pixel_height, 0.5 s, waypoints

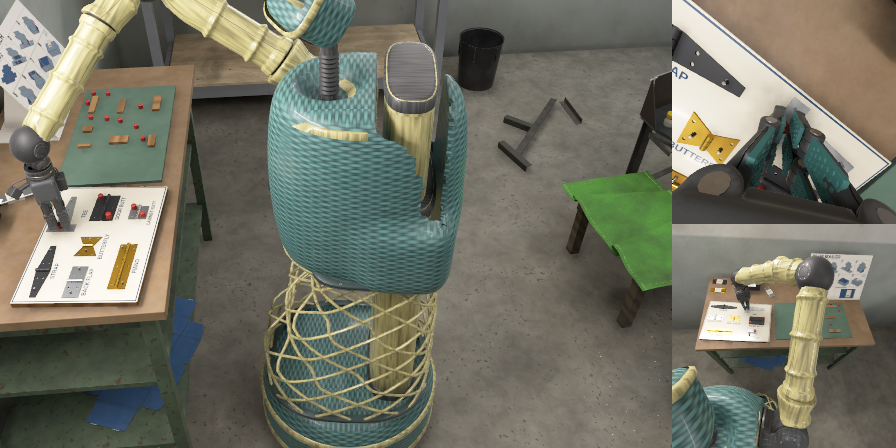R -704 1158 1307, 0 100 0, -37 0 93, 8. Base. Camera 1208, 0 67 74, 100 0 0

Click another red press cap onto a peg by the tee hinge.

R058223037500500500496
